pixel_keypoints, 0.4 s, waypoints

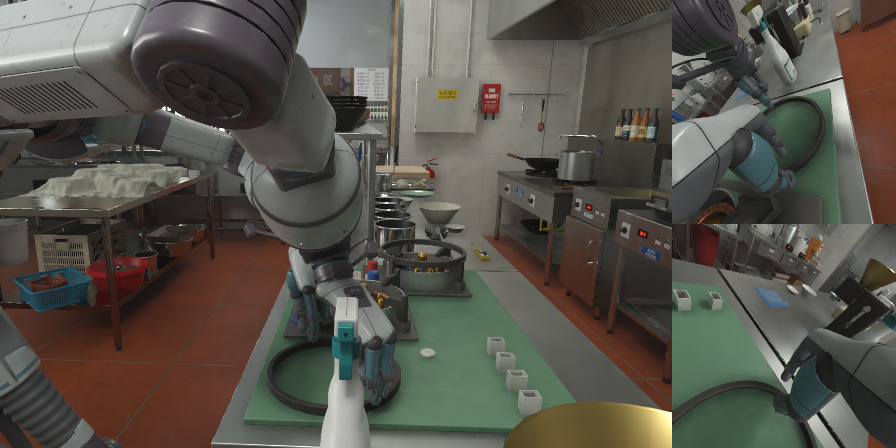R 48 254 735, -1 98 21, 47 19 -86, 13, tips 21 34 153, 23 81 155, 9 54 92. L -55 207 932, 0 98 21, -47 -18 86, 13, tips 21 -34 153, 23 -82 155, 9 -54 93. Camera 466, 1 -97 -22

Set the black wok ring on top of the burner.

R531632500525733497534745503t500500500i500500500m500500500 L472568501468648504476659498t500500500i499500500m500501499
